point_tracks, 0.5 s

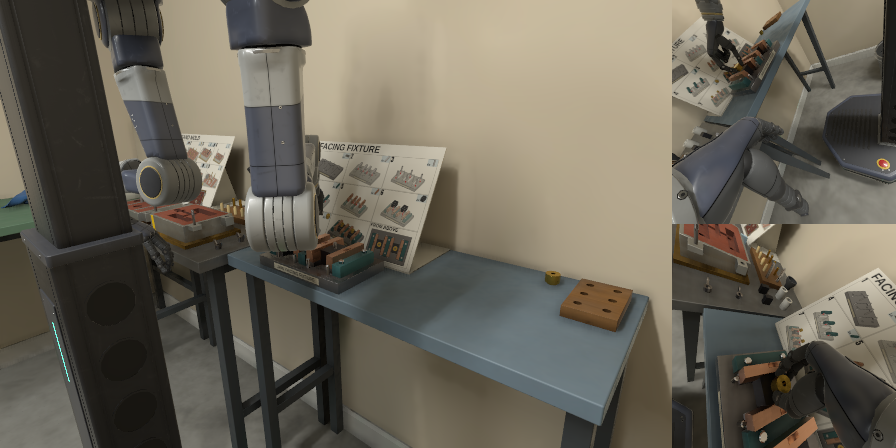R -81 19 978, 4 95 30, -7 -29 95, 18, tips 14 31 124, 24 63 125, 5 64 125, -9 40 60, -21 39 54. L -463 106 962, 4 95 30, -100 4 1, 96, tips 15 12 123, 21 -106 124, 4 -106 125, -13 -107 122, -28 -104 102. Base. Camera 1203, -4 -95 -30
0: (298.1, 182.1, 0.942)
1: (301.4, 233.4, 0.960)
2: (301.6, 228.6, 0.996)
3: (0.014, 0.031, 0.124)
4: (0.024, 0.063, 0.125)
5: (0.005, 0.064, 0.125)
6: (-0.009, 0.040, 0.060)
7: (-0.021, 0.039, 0.054)
10: (130.3, 219.2, 0.926)
11: (115.7, 268.5, 0.962)
12: (164.3, 266.5, 0.961)
13: (0.015, 0.012, 0.123)
14: (0.021, -0.106, 0.124)
15: (0.004, -0.106, 0.125)
16: (-0.013, -0.107, 0.122)
17: (-0.028, -0.104, 0.102)
base: (0.000, 0.000, 0.000)

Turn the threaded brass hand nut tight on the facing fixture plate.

0: (298.1, 181.7, 0.943)
1: (299.4, 232.0, 0.969)
2: (303.5, 229.2, 0.989)
3: (0.019, 0.061, 0.111)
4: (0.022, 0.049, 0.120)
5: (0.005, 0.048, 0.118)
6: (-0.010, 0.041, 0.057)
7: (-0.021, 0.040, 0.052)
10: (130.2, 219.3, 0.926)
11: (115.6, 268.6, 0.962)
12: (164.2, 266.5, 0.961)
